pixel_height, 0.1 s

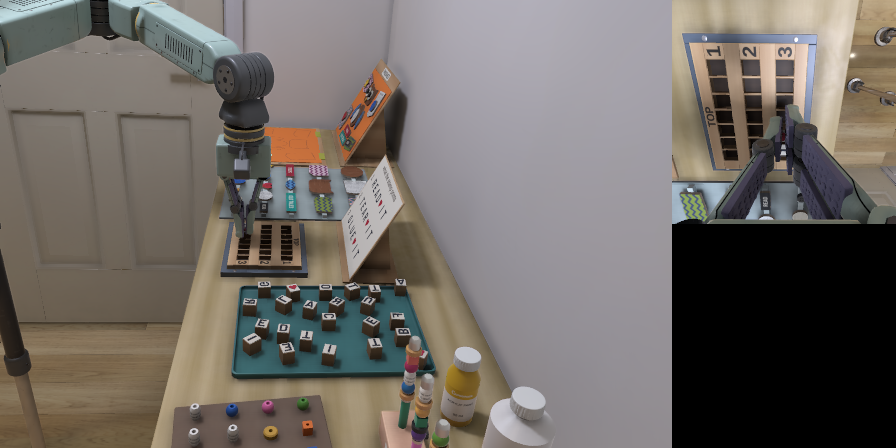R -126 441 876, 0 100 0, -100 0 -9, 3. Base. Camera 493, 3 44 90, 100 -6 0

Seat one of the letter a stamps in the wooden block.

R244227059502501500519 B500500500
